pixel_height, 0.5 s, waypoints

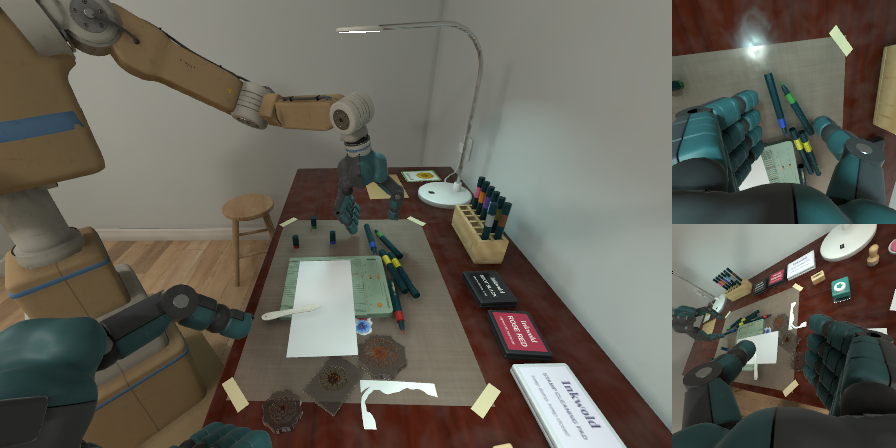R -114 280 162, 72 55 42, 6 56 -83, 76, tips 0 -57 181, 43 45 184, 14 45 184, -14 45 184, -43 45 184. L 82 392 683, 19 98 9, 97 -18 -16, 78, tips 0 58 181, 43 -46 184, 14 -46 184, -14 -46 184, -43 -46 184. Camera 485, -1 52 85, 100 2 0

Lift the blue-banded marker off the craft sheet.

R229384205502504503466t500521500i500484500m500484500r500484500l500484500 L371222072488476521463t500480500i500517500m500517500r500517500l500517500
